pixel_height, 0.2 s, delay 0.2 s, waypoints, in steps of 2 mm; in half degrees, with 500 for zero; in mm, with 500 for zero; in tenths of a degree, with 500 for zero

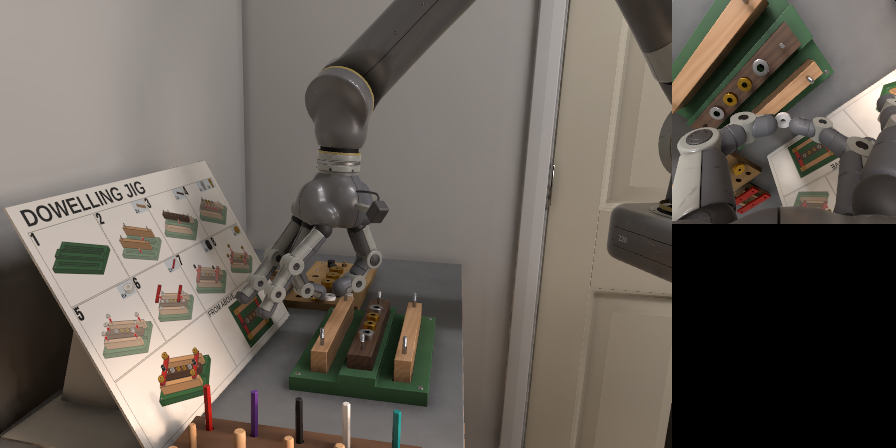R -6 282 763, -6 100 -4, -84 -7 -54, 12, tips 0 -20 158, 30 113 165, 0 16 160, -30 115 165. Base. Camera 1243, 0 23 97, 100 -2 0

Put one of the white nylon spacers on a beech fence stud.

R321308480500500501488t500500499i500500500m500498499r500504497 B500500500
